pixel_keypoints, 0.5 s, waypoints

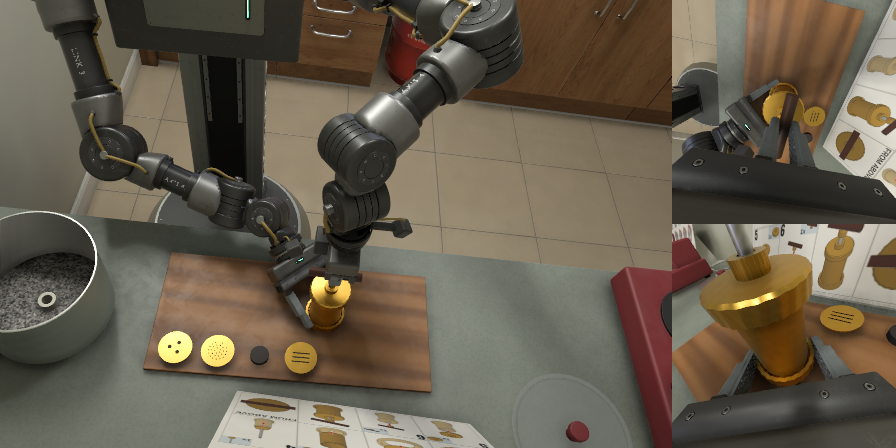R -22 165 1043, 51 86 2, -77 47 -43, 73. L 0 83 916, -13 55 82, -9 82 -57, 15. Base. Camera 980, 13 -55 -82

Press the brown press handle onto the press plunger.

R455546500504609498470644502 L509513496499578501500563492 B500500500
